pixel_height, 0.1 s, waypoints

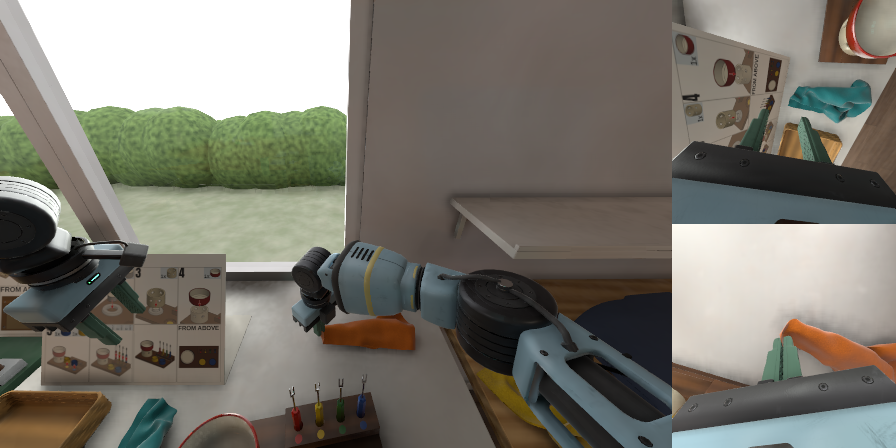R -43 509 374, 1 100 7, 67 -6 74, 2. L -344 313 243, 3 99 14, -3 14 -99, 42. Base. Head 0 29. Camera 577, 0 48 88, 100 0 0

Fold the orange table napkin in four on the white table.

R307335042499502501498 L122321263500501500500 B500500500 E501500
